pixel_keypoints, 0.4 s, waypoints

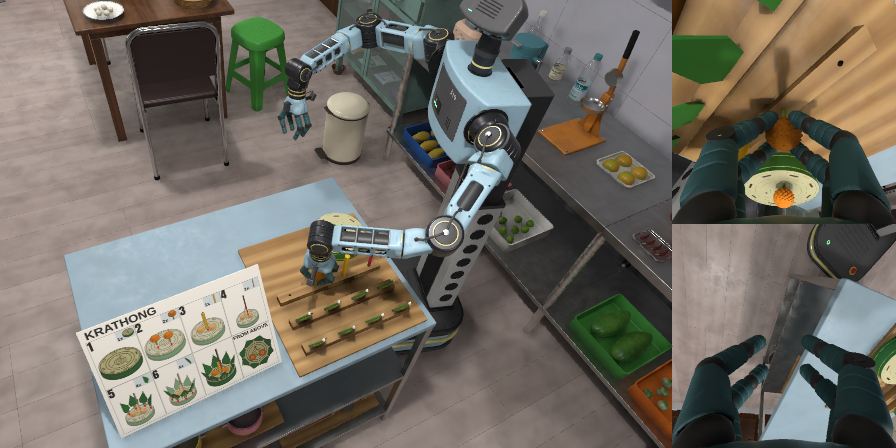R -148 -325 1757, -12 77 62, 73 49 -47, 36, tips 19 -26 131, 19 26 131, -19 26 131, -19 -26 131. L -50 148 1455, -6 52 85, -95 -29 11, 9, tips 19 12 130, 19 -13 130, -19 -15 130, -19 14 130. Base. Camera 2076, 11 -65 -75

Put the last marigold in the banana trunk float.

R460314500451355501464367498t500500500i500501500m500500500r500501500 L492500500489531499496535498t499489495i500518491m500521491r500481492 B500500500
